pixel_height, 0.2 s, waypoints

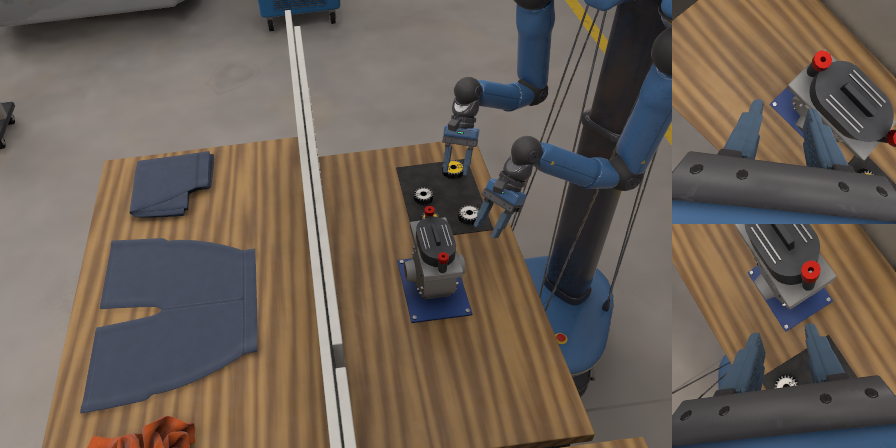R 252 1270 1425, -16 84 -51, -95 0 30, 46. L 305 1272 1190, -41 84 -36, -66 0 75, 46. Base. Camera 1582, -5 72 69, 100 7 0

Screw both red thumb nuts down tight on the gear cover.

R455168312 L487227311 B500500500
